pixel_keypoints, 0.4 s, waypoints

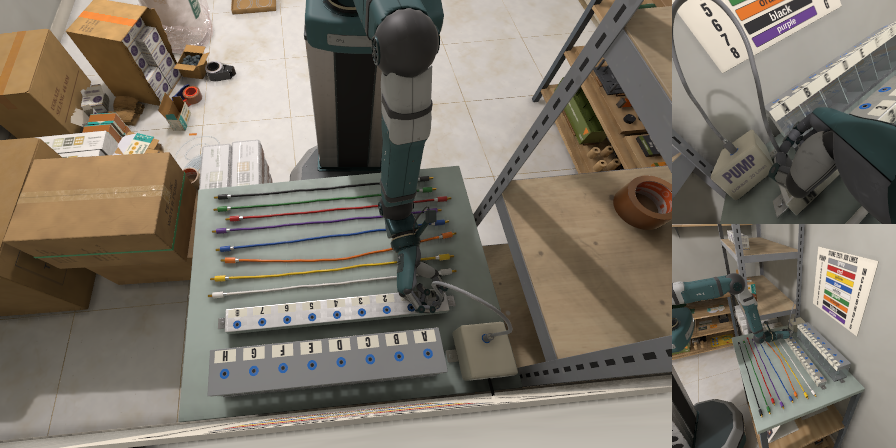R 221 171 776, 75 66 -3, -63 70 -33, 0, tips 20 37 107, 20 53 109, 7 45 63. Base. Camera 827, -3 -44 -90

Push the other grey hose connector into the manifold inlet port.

R560563497606611501600626498t497494501i498510499m500499511 B500500500
